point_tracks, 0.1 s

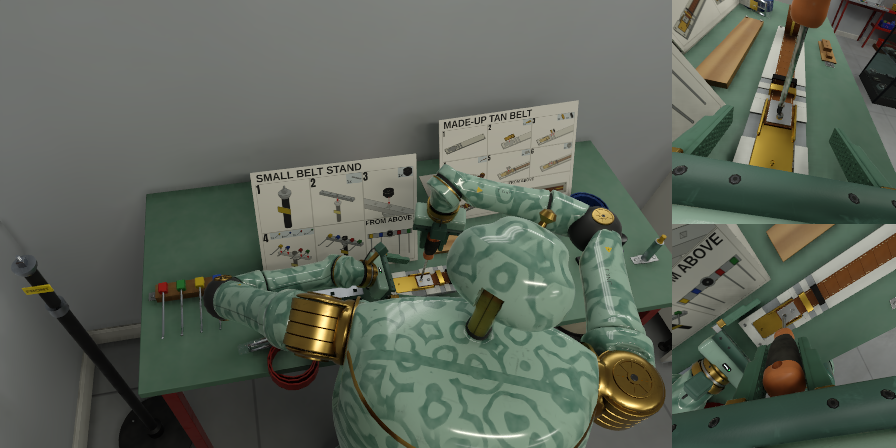R 229 47 1248, -3 60 80, 99 14 -7, 33. L 192 144 1351, 88 15 45, 18 78 -60, 110. Base. Camera 1188, 3 -62 -79
0: (440.0, 211.6, 1.153)
1: (419.6, 241.2, 1.250)
2: (441.7, 244.3, 1.246)
10: (369.7, 273.8, 1.297)
11: (415.9, 300.2, 1.312)
12: (402.8, 258.0, 1.390)
base: (0.000, 0.000, 0.000)

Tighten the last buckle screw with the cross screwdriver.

0: (440.1, 213.1, 1.157)
1: (427.5, 242.4, 1.255)
2: (434.8, 246.6, 1.248)
10: (369.9, 273.7, 1.297)
11: (416.0, 300.1, 1.312)
12: (402.9, 257.9, 1.390)
